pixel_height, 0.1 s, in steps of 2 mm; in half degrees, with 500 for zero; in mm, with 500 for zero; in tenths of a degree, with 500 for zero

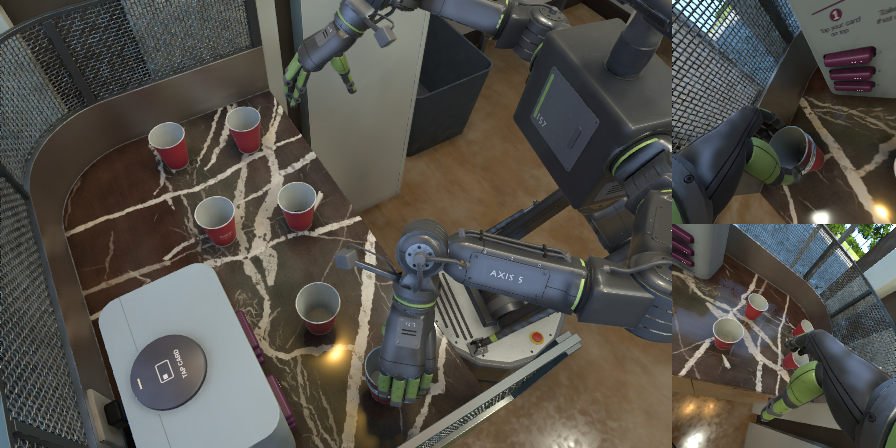R -30 642 722, 0 100 0, -96 0 -27, 96, tips 15 -12 123, 21 106 124, 4 106 125, -13 107 122, -28 104 102. L 81 749 224, 1 100 0, 17 0 99, 62, tips 15 -9 125, 21 -86 126, 4 -86 125, -12 -81 122, -28 -83 110. Base. Camera 1822, -1 84 55, 100 1 0

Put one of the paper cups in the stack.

R319093589500501500500 L390366536500500500485t501496500i500505500m500500500r500499500
